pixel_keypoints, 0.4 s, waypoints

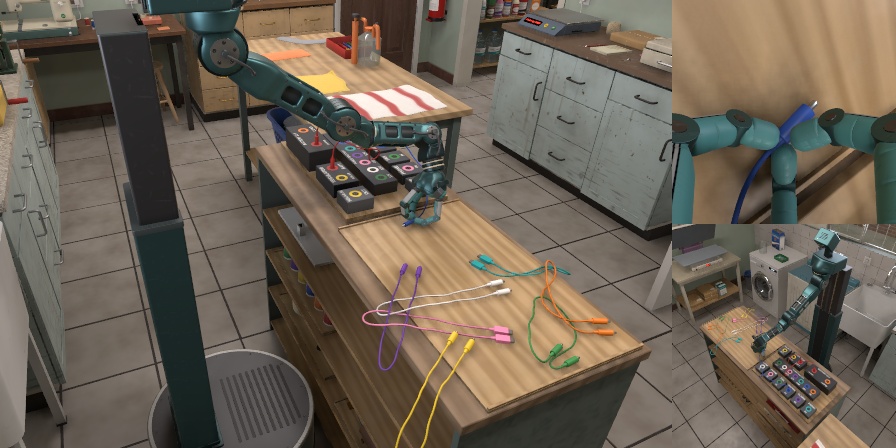R 211 -6 1527, -40 87 29, -83 -48 29, 9, tips 0 -13 136, 12 7 133, -9 5 135. Base. Camera 1717, 1 -84 -54

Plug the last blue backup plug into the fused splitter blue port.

R594420487578481488571477486t500502500i499500501m502499499
